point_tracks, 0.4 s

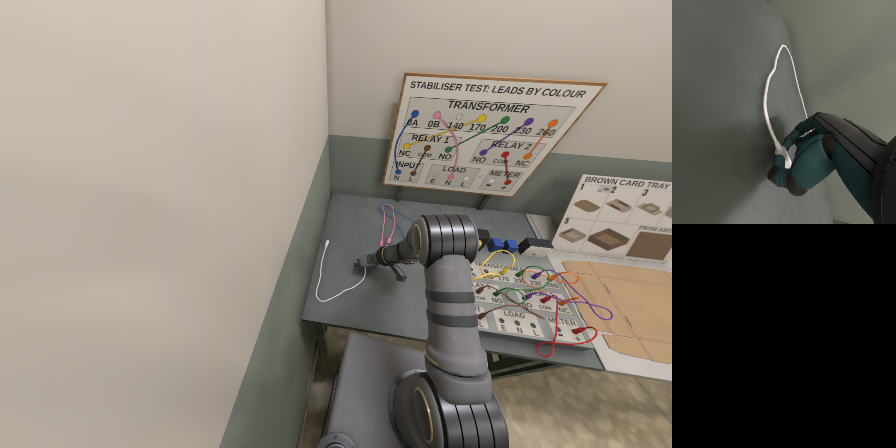R 108 155 857, -3 27 96, -100 4 -4, 2, tips 15 28 90, 16 49 91, 5 38 52. Base. Camera 765, 0 -64 -77
0: (368.6, 259.7, 0.742)
1: (366.1, 263.3, 0.858)
2: (360.3, 263.6, 0.857)
3: (0.015, 0.028, 0.090)
4: (0.016, 0.049, 0.091)
5: (0.005, 0.038, 0.052)
base: (0.000, 0.000, 0.000)

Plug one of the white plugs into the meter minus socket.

0: (368.5, 260.8, 0.745)
1: (365.8, 264.2, 0.861)
2: (360.6, 264.5, 0.860)
3: (0.015, 0.034, 0.088)
4: (0.017, 0.044, 0.089)
